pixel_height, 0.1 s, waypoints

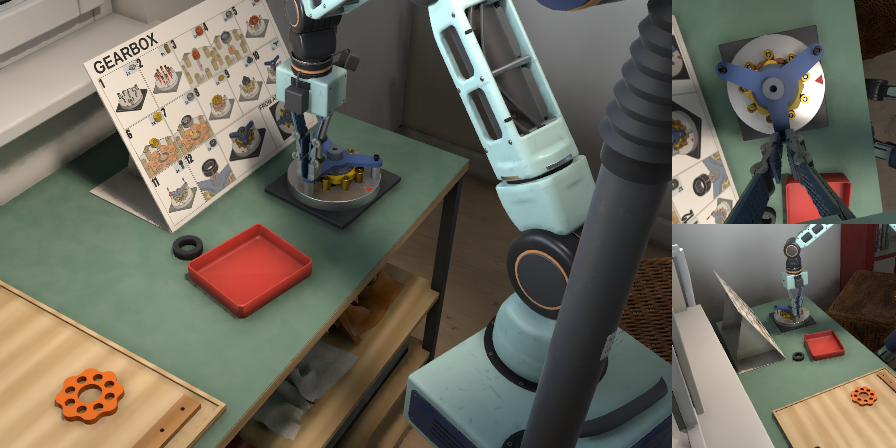R -15 814 1147, 0 100 0, 85 0 -52, 8. Base. Camera 903, 2 63 77, 100 -4 0

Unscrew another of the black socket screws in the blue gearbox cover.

R308164090500416501492 B500500500
